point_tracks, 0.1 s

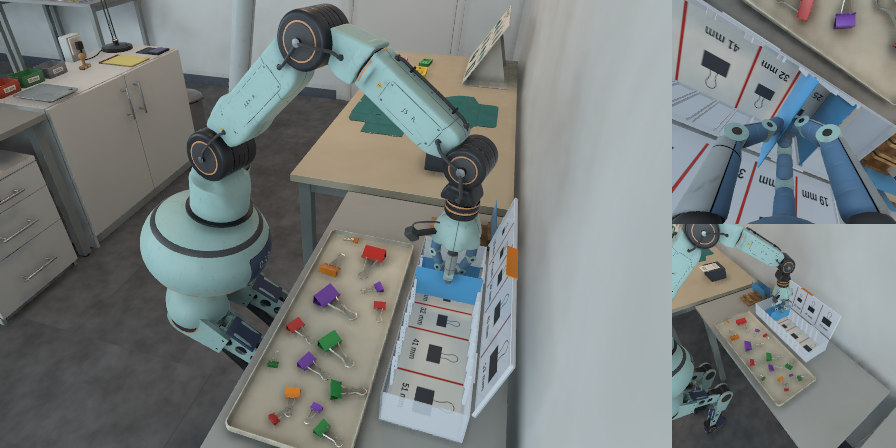R 223 101 917, 0 82 58, 31 -55 77, 0, tips 0 -8 145, 5 4 145, -4 4 145. Base. Camera 714, 0 -81 -59
0: (457.2, 224.7, 0.848)
1: (447.0, 277.2, 0.910)
2: (448.3, 270.8, 0.925)
3: (0.000, -0.008, 0.145)
4: (0.005, 0.004, 0.145)
5: (-0.004, 0.004, 0.145)
base: (0.000, 0.000, 0.000)

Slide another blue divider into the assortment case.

0: (455.4, 233.7, 0.860)
1: (444.1, 292.1, 0.905)
2: (448.1, 271.8, 0.954)
3: (0.000, 0.021, 0.123)
4: (-0.029, -0.016, 0.109)
5: (0.030, -0.017, 0.108)
